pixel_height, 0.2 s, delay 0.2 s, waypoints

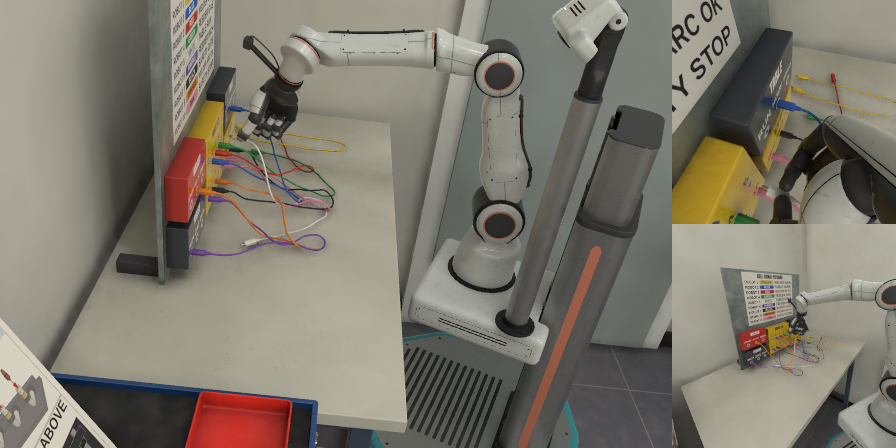R -146 773 1505, -47 81 -34, 5 41 91, 0, tips 24 52 155, 26 79 157, 9 64 88, -14 62 79, -31 60 72. Base. Camera 918, 6 55 84, 99 -11 0

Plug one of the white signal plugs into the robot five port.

R237140147500500500500t502507497i501492496m500500501r499500500l501499501 B500501500
